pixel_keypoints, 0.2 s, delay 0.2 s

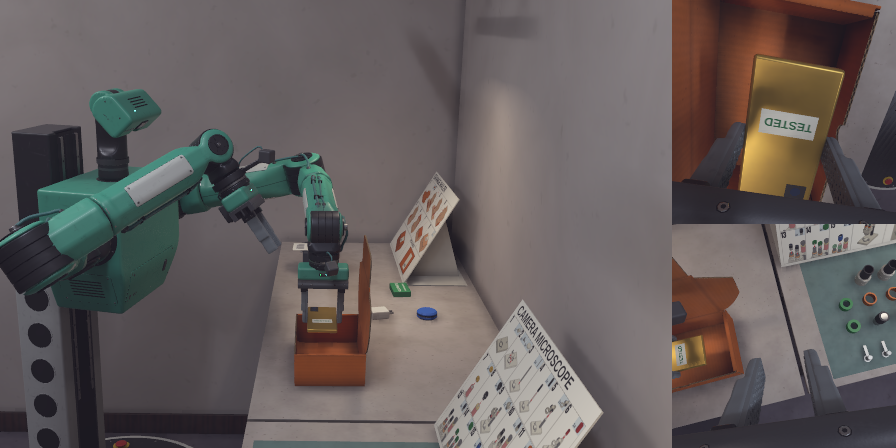R -121 38 1452, 55 83 9, -7 16 -99, 34. L -31 208 1718, -3 97 25, -100 -2 -3, 66. Base. Camera 757, 2 -97 -26

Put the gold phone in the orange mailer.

R400450500438524500433532500 L488598508468673508503673508 B500500500
